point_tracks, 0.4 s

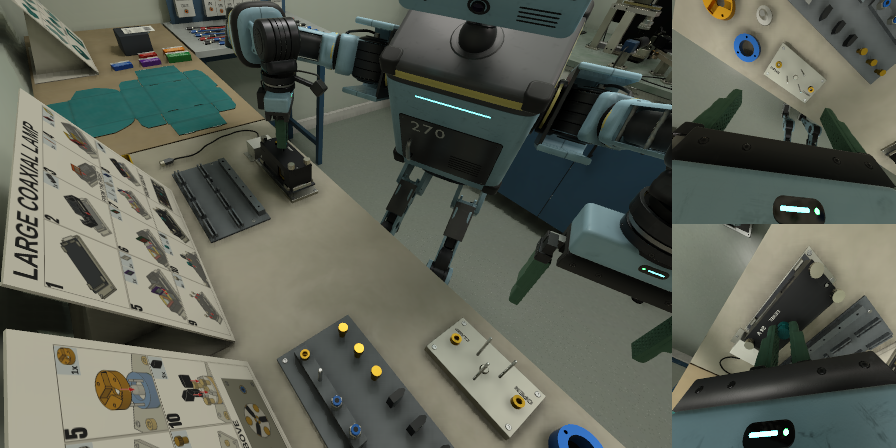R -123 -192 750, -6 71 70, -1 70 -71, 16. L 257 100 347, -5 71 70, -85 -40 34, 110. Base. Camera 1349, 6 -71 -70
0: (278.4, 86.5, 0.666)
1: (282.4, 135.1, 0.763)
2: (280.4, 143.1, 0.737)
10: (662.2, 240.9, 0.263)
11: (513.6, 288.6, 0.370)
12: (649.4, 349.7, 0.325)
base: (0.000, 0.000, 0.000)

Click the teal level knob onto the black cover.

0: (278.7, 89.0, 0.669)
1: (282.2, 138.7, 0.761)
2: (281.1, 143.3, 0.746)
10: (662.3, 240.9, 0.263)
11: (513.7, 288.6, 0.370)
12: (649.5, 349.7, 0.325)
